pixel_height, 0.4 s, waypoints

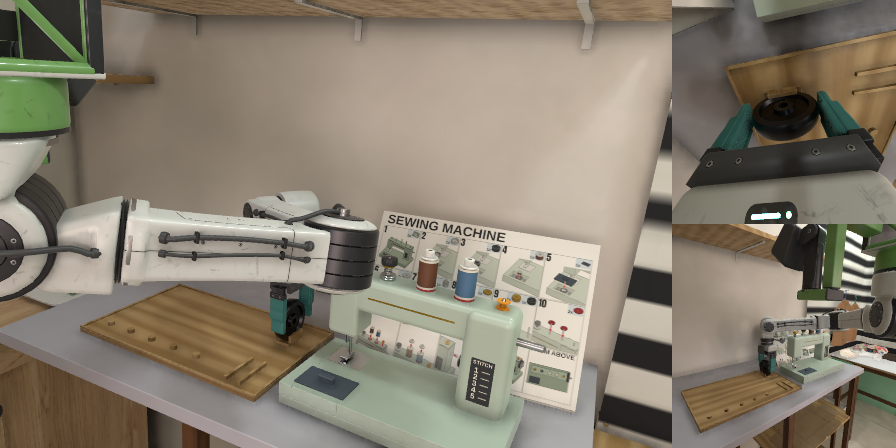R -58 481 987, 0 100 0, -48 0 -88, 88. Base. Camera 540, 2 27 96, 100 -6 0

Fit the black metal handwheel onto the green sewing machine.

R310254202500500500489 B500500500
